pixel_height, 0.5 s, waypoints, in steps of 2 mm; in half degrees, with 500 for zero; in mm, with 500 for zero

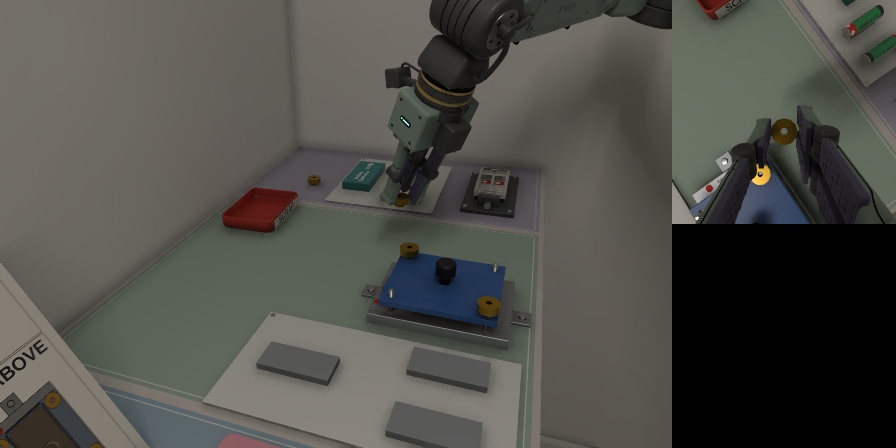R 80 277 632, -23 91 34, 82 0 57, 24. Camera 1204, -1 46 89, 100 3 0

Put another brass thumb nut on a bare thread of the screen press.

R481215461499499499490
